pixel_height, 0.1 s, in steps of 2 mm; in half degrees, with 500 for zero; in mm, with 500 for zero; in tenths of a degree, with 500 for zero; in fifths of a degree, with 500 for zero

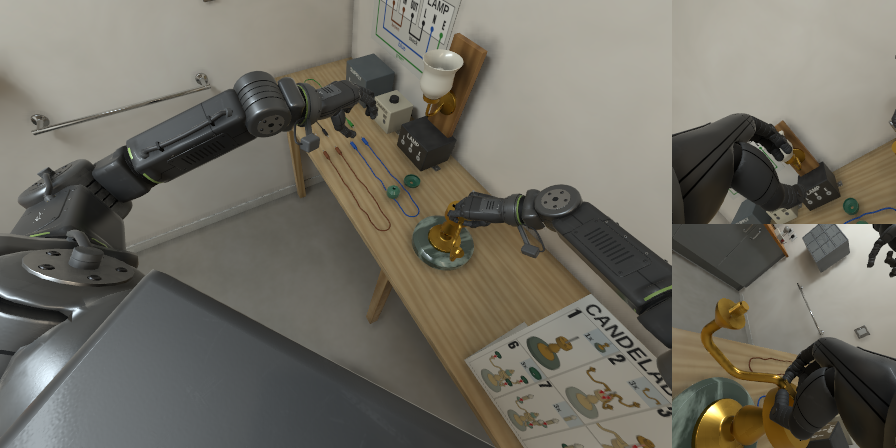R 293 575 374, -9 95 29, -93 -18 33, 0, tips 14 31 90, 15 50 93, 6 37 54, -9 31 87, -17 34 44. L 47 359 458, 47 85 25, -67 53 -52, 36, tips 13 -15 104, 20 -64 105, 5 -63 105, -8 -34 55, -18 -33 50. Base. Head 26 57. Camera 1540, 0 84 54, 100 0 0

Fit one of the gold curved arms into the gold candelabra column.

R458222480498501501500t502510494i501493497m500500500r501504504l499500500 L360122591500500500501t500501500i500499500m500500500r500500500l499500499 B500500500
